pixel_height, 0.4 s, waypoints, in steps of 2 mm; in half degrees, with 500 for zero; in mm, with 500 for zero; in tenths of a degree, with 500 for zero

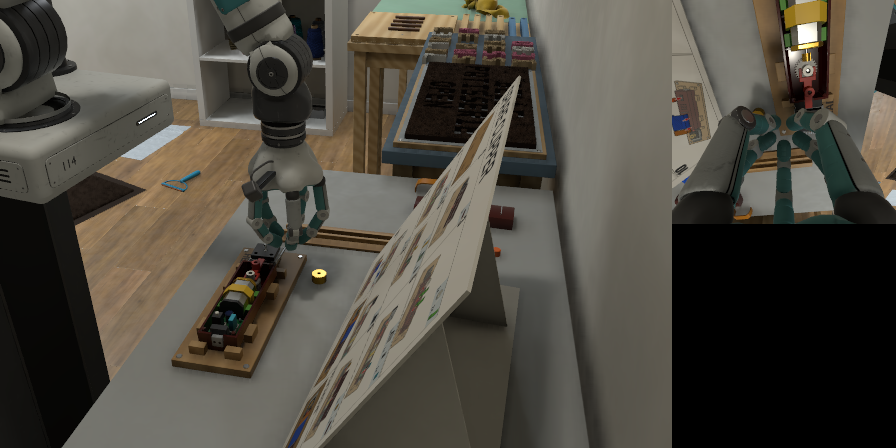R -71 490 825, 0 100 0, -26 0 97, 22, tips 0 -19 145, 18 -6 145, 11 15 145, -11 15 144, -17 -6 145. Base. Camera 1364, 0 50 87, 100 0 0

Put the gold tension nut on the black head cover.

R317248428500516500508t500496502i504499502m503503502r498504503l495498502 B500500500
